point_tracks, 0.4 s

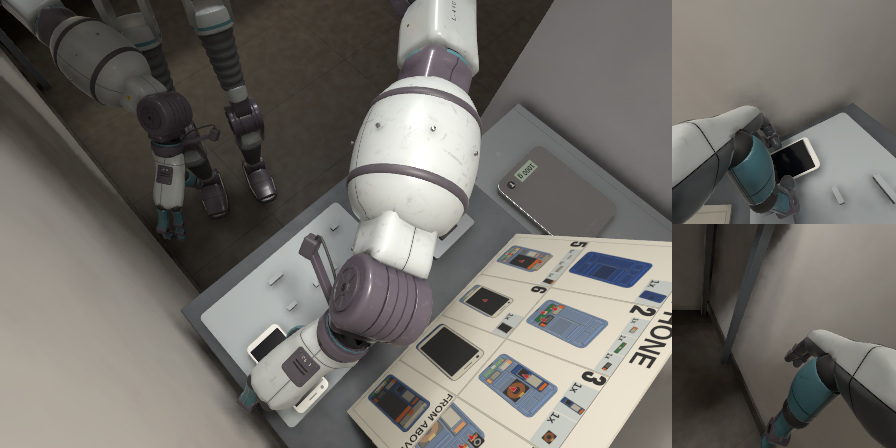R -370 -38 977, -4 38 92, -21 90 -38, 119, tips 21 -14 152, 30 130 154, 6 130 155. L -76 211 586, -12 31 94, 68 -66 31, 31, tips 24 -22 137, 24 -93 137, 9 -54 85. Base. Camera 1482, 5 -38 -93
0: (170.2, 185.5, 0.866)
1: (196.6, 183.9, 1.003)
2: (176.6, 233.2, 0.951)
3: (0.021, -0.014, 0.152)
4: (0.030, 0.130, 0.154)
5: (0.006, 0.130, 0.155)
10: (284.3, 366.7, 0.473)
11: (296.4, 351.3, 0.593)
12: (271.9, 377.4, 0.578)
13: (0.024, -0.022, 0.137)
14: (0.024, -0.093, 0.137)
15: (0.009, -0.054, 0.085)
base: (0.000, 0.000, 0.000)

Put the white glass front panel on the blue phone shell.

0: (170.3, 185.6, 0.865)
1: (196.6, 184.0, 1.003)
2: (176.7, 233.4, 0.950)
10: (296.4, 350.0, 0.461)
11: (302.8, 341.5, 0.579)
12: (285.2, 360.2, 0.568)
13: (0.024, -0.028, 0.136)
14: (0.025, -0.088, 0.136)
15: (0.009, -0.054, 0.080)
